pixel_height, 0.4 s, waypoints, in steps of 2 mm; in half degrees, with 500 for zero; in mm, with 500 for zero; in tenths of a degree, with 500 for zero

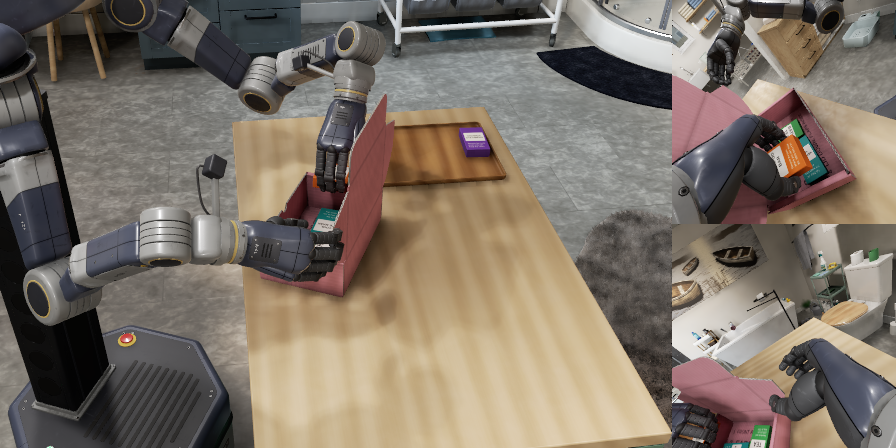R -20 722 926, 45 42 79, 87 0 -50, 39, tips 15 20 124, 21 74 126, 4 74 125, -13 75 122, -28 77 109. L 1 809 1198, 0 100 1, 29 -1 96, 50, tips 15 -12 124, 21 -77 126, 4 -77 125, -12 -78 121, -28 -76 109. Base. Camera 1783, 1 61 79, 100 -1 0

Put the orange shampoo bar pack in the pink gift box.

R316230530500500499499t500500500i500500500r500500500l499500500 L317204484499493500485t500488499i500506499m500504499r500501500l500501500 B500501500
